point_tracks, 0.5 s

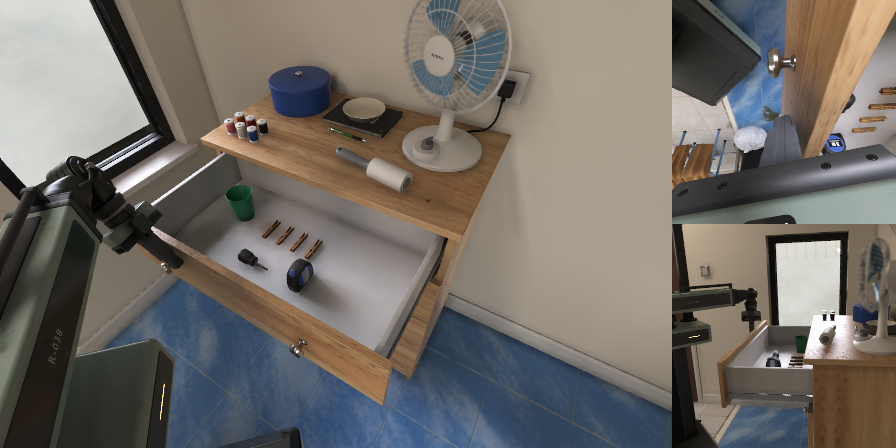R -370 89 778, 53 69 49, 31 -69 65, 0. Camera 724, -4 -69 -72
0: (131.7, 225.7, 0.719)
1: (171.9, 265.0, 0.771)
2: (177.2, 258.3, 0.784)

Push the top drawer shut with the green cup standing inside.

0: (144.8, 217.7, 0.733)
1: (186.3, 253.4, 0.793)
2: (190.0, 246.9, 0.806)
